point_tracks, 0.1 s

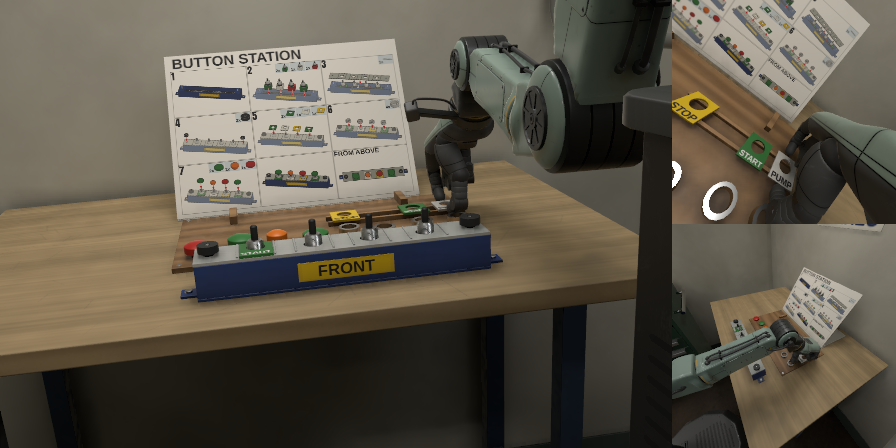R 176 -28 1154, 7 95 29, -14 -28 95, 34, tips 21 19 134, 21 92 136, 8 53 90, -13 48 80. Base. Camera 331, -7 -95 -29
0: (444.0, 130.1, 1.119)
1: (451.1, 209.5, 1.128)
2: (441.6, 200.8, 1.179)
3: (0.021, 0.019, 0.134)
4: (0.021, 0.092, 0.136)
5: (0.008, 0.053, 0.090)
6: (-0.013, 0.048, 0.080)
base: (0.000, 0.000, 0.000)

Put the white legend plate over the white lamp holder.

0: (443.9, 131.3, 1.119)
1: (450.7, 210.4, 1.130)
2: (441.8, 202.1, 1.178)
3: (0.021, 0.023, 0.130)
4: (0.022, 0.090, 0.132)
6: (-0.013, 0.048, 0.079)
